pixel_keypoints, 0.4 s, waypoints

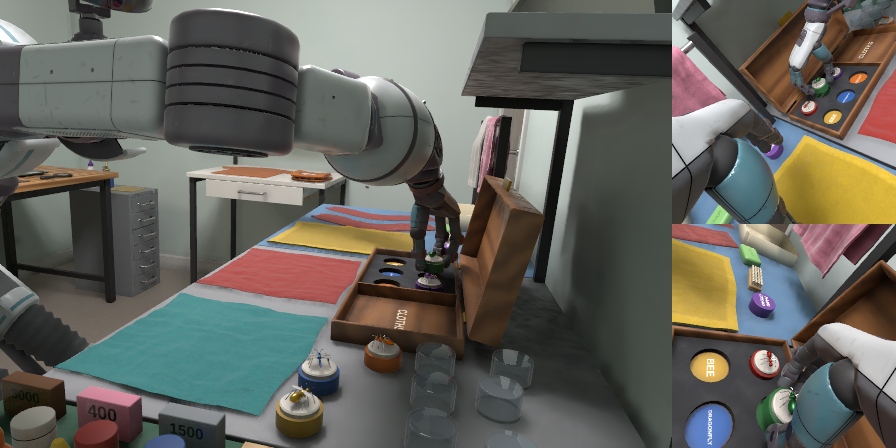R 192 70 944, -6 98 21, 74 -10 67, 43, tips 22 26 153, 30 89 154, 5 89 154. L 80 -132 1217, -5 97 22, -74 -19 65, 119, tips 22 14 152, 30 -130 154, 6 -130 154. Camera 1096, 6 -97 -22

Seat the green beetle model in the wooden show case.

R599473504586562510599557499t501512498i500493499m500496499 L533353500
